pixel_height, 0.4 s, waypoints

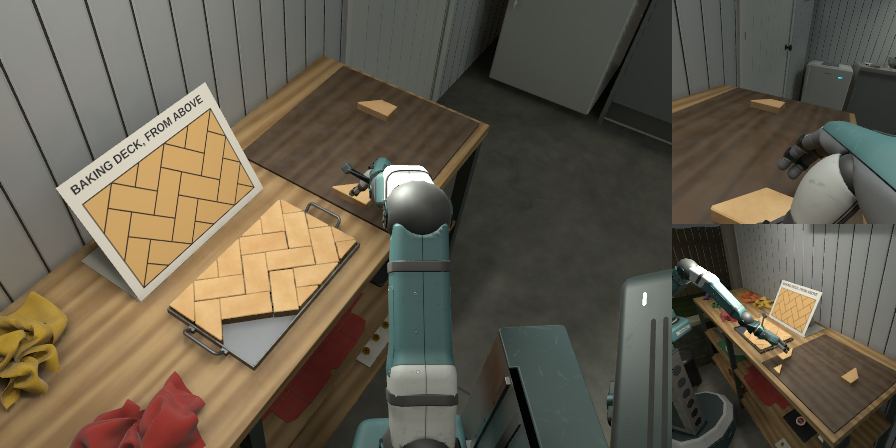R 91 1034 1025, -44 82 36, 56 -6 83, 60, tips 15 10 124, 21 84 125, 4 85 125. Base. Camera 1114, 2 76 65, 100 -3 0

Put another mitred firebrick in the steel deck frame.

R361181080500500500500t500500500i500500500m500500500 B504500487
